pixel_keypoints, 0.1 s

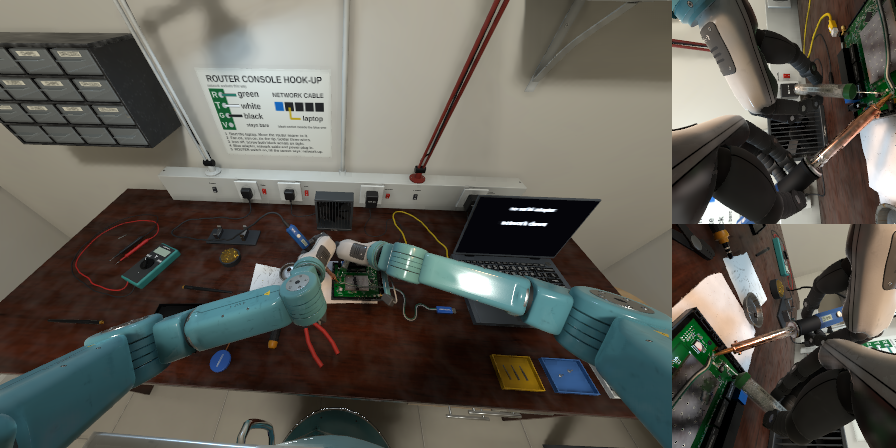R 39 85 639, 2 15 99, -94 -33 7, 11, tips 16 34 124, 21 60 127, 4 60 126. L -71 65 596, -48 -1 88, -66 67 -35, 16, tips 15 -30 124, 24 -60 126, 7 -61 125. Base. Head 3 47. Camera 1344, 0 -69 -73

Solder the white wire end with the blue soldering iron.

R515542496516544497510541496t501516495i499491497m500495498 L492543496469538501475530493t502473489i497514495m499514494 E499500
